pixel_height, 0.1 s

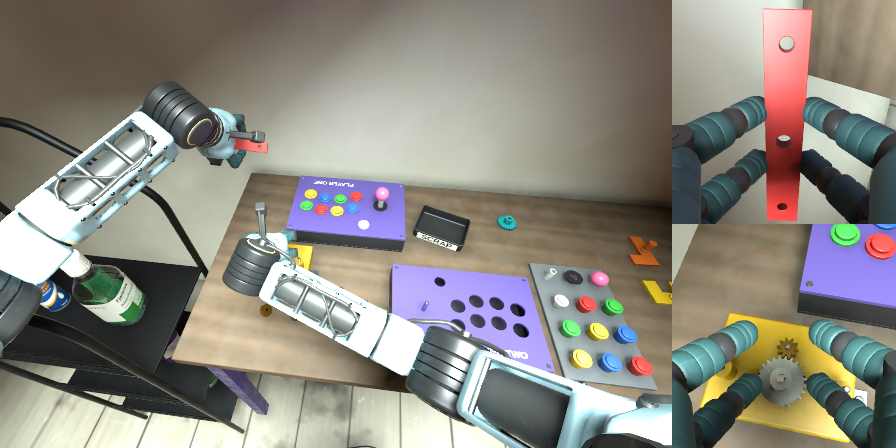R -135 557 406, -5 70 71, 100 0 8, 28, tips 19 -22 131, 19 22 131, -19 22 131, -19 -22 131. L -210 398 543, 1 71 70, -12 70 -71, 16, tips 19 16 130, 19 -16 131, -19 -16 130, -19 16 131. Base. Head -7 50. Camera 681, 0 77 64, 100 0 0

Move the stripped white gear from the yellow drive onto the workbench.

R271243106500500501501t500501500i500500500m500500500r500500500 L233142283500500500486t500487495i500524488m500523489r500478490 B500500500
